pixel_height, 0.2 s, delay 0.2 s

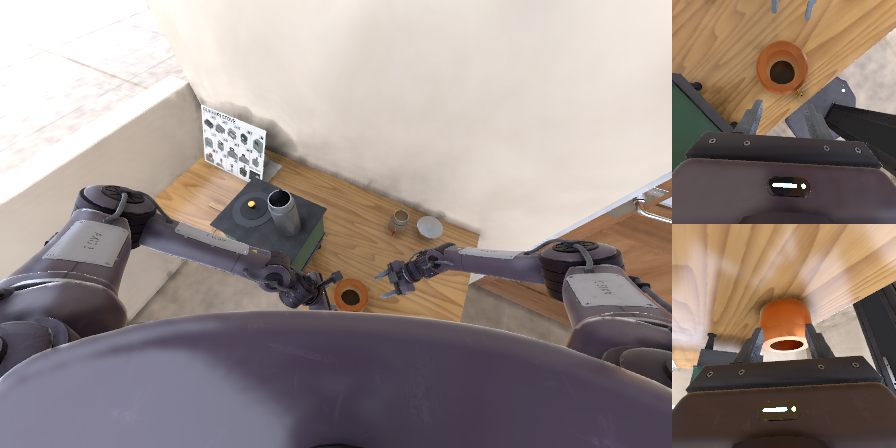R 169 841 217, -58 81 -12, 21 0 -98, 60. L -23 730 158, 34 93 13, 30 2 -95, 60. Base. Camera 954, 0 87 50, 100 0 0

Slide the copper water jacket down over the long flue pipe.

R380286113500500500500 L326298142498509502500 B500500500
